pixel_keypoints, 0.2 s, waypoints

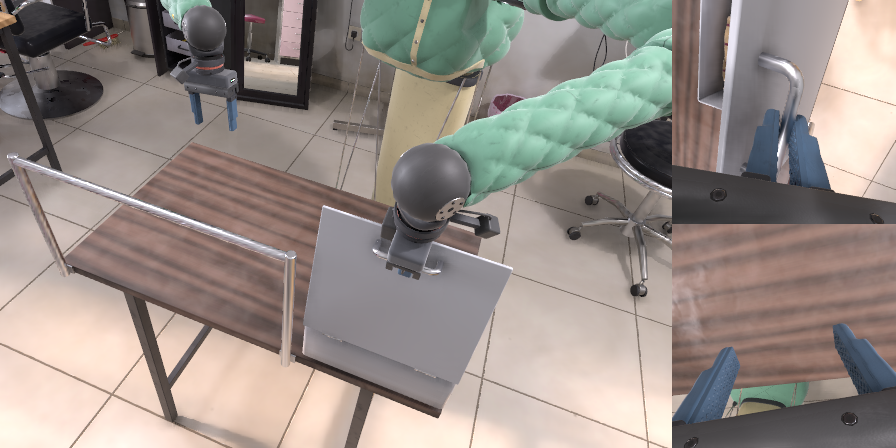R -280 -239 1134, -3 81 59, -94 -22 26, 80. L 107 60 729, 0 51 86, -37 80 -48, 10. Camera 1653, 10 -72 -69

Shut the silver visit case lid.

R373270500 L585482522571556520576536517
